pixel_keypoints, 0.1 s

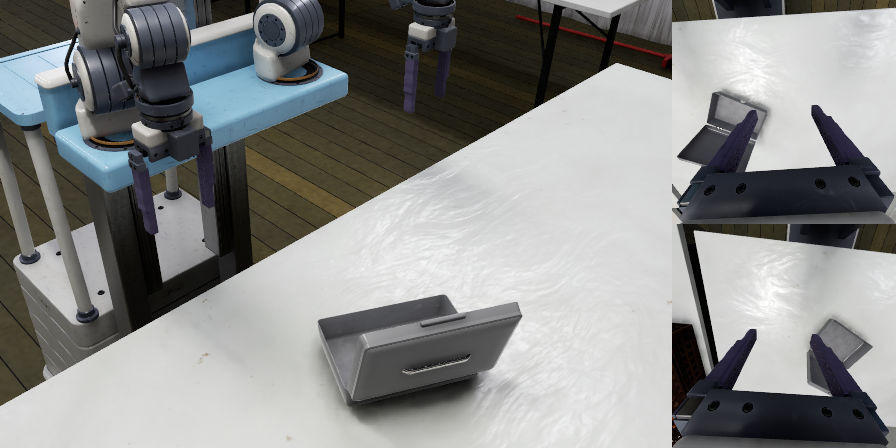R -211 -18 933, -2 82 58, 71 -40 58, 80. L 159 -226 1227, -1 82 58, 68 -41 61, 80. Camera 895, 2 -81 -58

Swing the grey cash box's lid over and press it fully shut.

R333361500 L594247465602334468573363460
